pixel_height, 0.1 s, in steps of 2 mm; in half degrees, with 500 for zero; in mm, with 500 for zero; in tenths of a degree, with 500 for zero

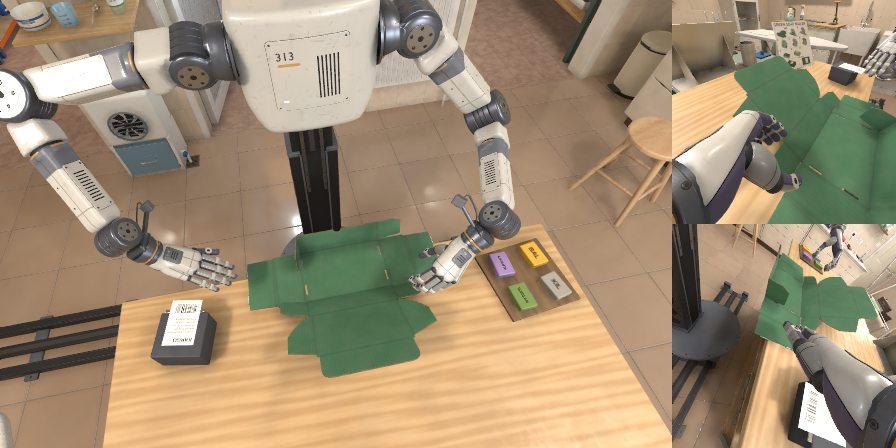R -396 864 447, -6 100 3, 100 6 -5, 29, tips 56 104 74, 27 143 97, 4 153 102, -18 144 98, -40 123 86. L 175 845 442, -56 79 25, 43 2 90, 62, tips 15 -8 125, 21 -86 125, 3 -85 125, -12 -86 122, -28 -88 109. Base. Camera 1762, -3 82 56, 100 4 0

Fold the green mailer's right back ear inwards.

R200281444491495501501t500500500i500500500m500500500r500501499l500500500 L409262460486523488499t500500500i500500500m500500500r500500500l500500500 B500500500
